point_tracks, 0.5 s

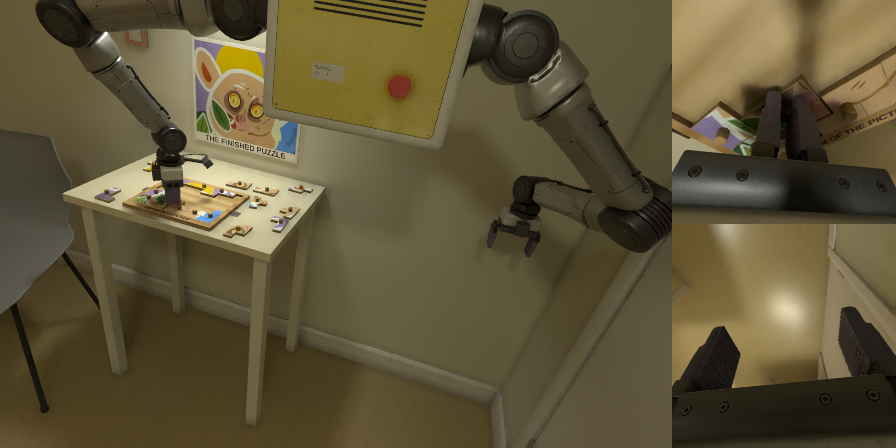R 484 61 1124, -14 86 49, 97 22 -11, 94. L -462 -77 1136, -14 86 49, 40 50 -77, 10. Base. Camera 1340, 14 -86 -49
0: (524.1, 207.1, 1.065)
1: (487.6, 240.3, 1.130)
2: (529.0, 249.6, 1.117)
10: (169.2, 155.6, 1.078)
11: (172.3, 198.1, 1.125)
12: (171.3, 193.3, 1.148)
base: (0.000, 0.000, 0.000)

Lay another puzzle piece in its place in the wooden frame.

0: (524.0, 207.1, 1.065)
1: (487.5, 240.2, 1.130)
2: (529.0, 249.5, 1.117)
10: (169.3, 155.4, 1.078)
11: (172.6, 199.1, 1.119)
12: (171.1, 192.0, 1.154)
